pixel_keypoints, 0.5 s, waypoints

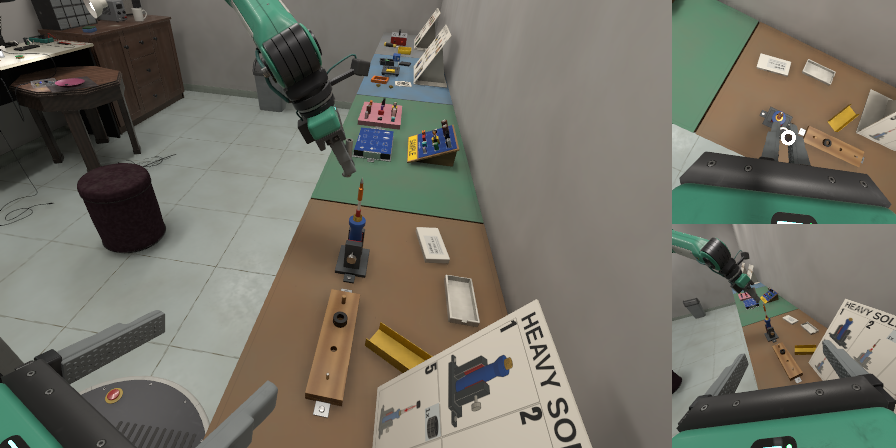R -103 104 263, 49 -23 84, 86 32 -41, 110. L 22 -110 648, 43 69 59, 9 61 -79, 12. Camera 564, 5 -79 -61

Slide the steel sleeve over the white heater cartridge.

R155891500310649500429773500 L482325509512413516510406501
